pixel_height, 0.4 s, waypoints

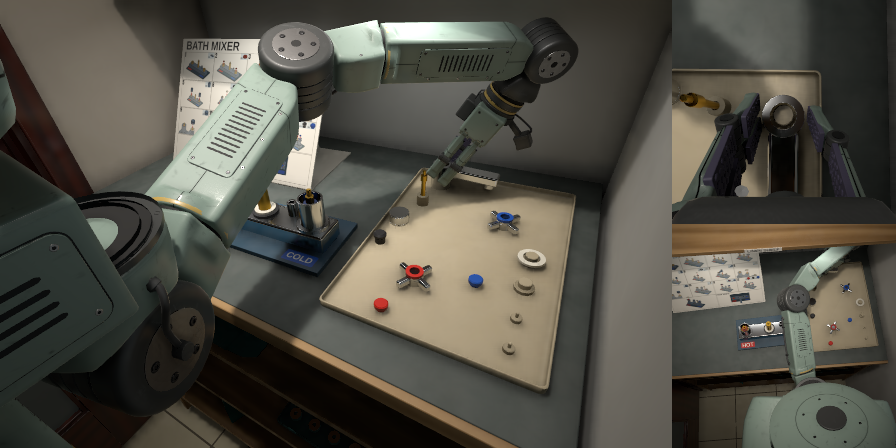R 184 354 647, -44 86 26, 50 0 86, 47. Base. Camera 403, -5 59 81, 100 9 0

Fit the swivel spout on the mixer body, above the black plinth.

R445166049500500500482
